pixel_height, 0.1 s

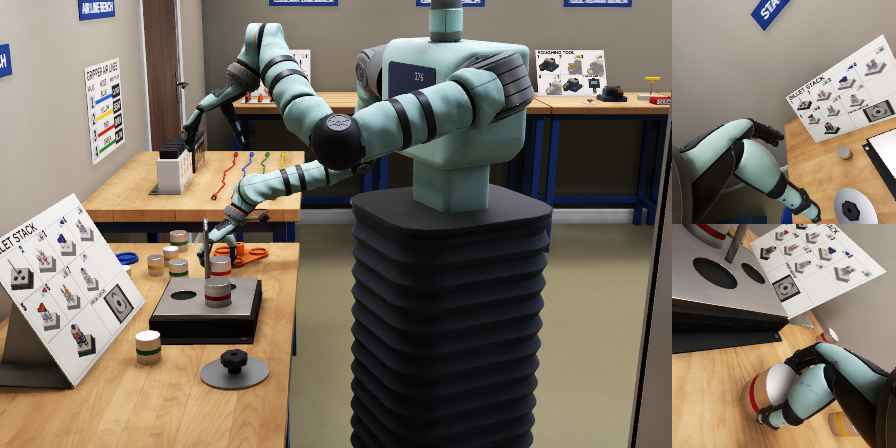R -291 660 1872, 0 100 0, -87 0 -49, 51, tips 13 7 105, 18 70 105, 4 70 106. L -222 270 1439, 0 100 0, 91 0 41, 81, tips 13 10 103, 18 -89 104, 3 -90 105. Base. Camera 707, 0 28 96, 100 0 0

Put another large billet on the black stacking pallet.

R218255070500504500484t501517498i500489499m500496499 L215142437500500500500
